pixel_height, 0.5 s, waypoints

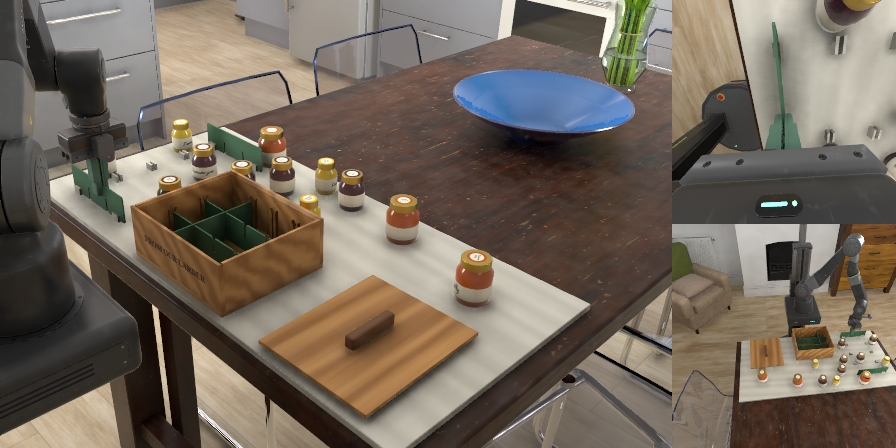R -423 640 1235, 0 100 0, 72 0 70, 2. Base. Camera 697, 1 50 87, 100 -2 0

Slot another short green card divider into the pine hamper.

R103155130500515500498 B500500500
